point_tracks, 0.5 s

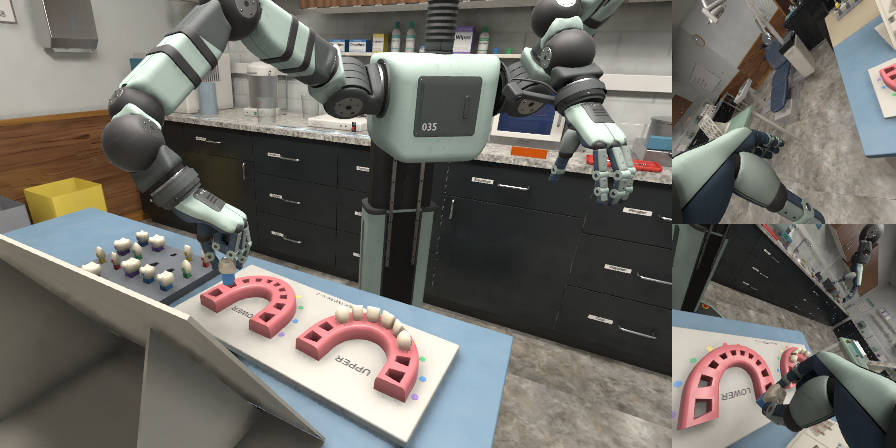R -158 56 571, -2 92 40, 100 0 4, 11, tips 13 23 104, 14 55 105, 6 38 52, -9 36 46. L 351 -54 565, -2 92 39, -20 -39 90, 81, tips 13 10 103, 18 -89 104, 3 -89 105, -11 -90 102. Base. Camera 395, 2 -92 -39
0: (218.7, 182.9, 0.524)
1: (216.2, 261.4, 0.571)
2: (237.7, 261.4, 0.572)
3: (0.013, 0.023, 0.104)
4: (0.014, 0.055, 0.105)
5: (0.006, 0.038, 0.052)
6: (-0.009, 0.036, 0.046)
10: (601.0, 99.5, 0.518)
11: (553.1, 176.3, 0.610)
12: (605.9, 197.5, 0.520)
13: (0.013, 0.010, 0.103)
14: (0.018, -0.089, 0.104)
15: (0.003, -0.089, 0.105)
16: (-0.011, -0.090, 0.102)
base: (0.000, 0.000, 0.000)

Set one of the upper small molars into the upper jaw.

0: (264.6, 187.4, 0.508)
1: (262.9, 266.5, 0.559)
2: (275.5, 269.0, 0.553)
3: (0.014, 0.036, 0.101)
4: (0.015, 0.042, 0.102)
6: (-0.008, 0.036, 0.046)
10: (601.1, 99.4, 0.518)
11: (553.1, 176.1, 0.610)
12: (605.8, 197.3, 0.520)
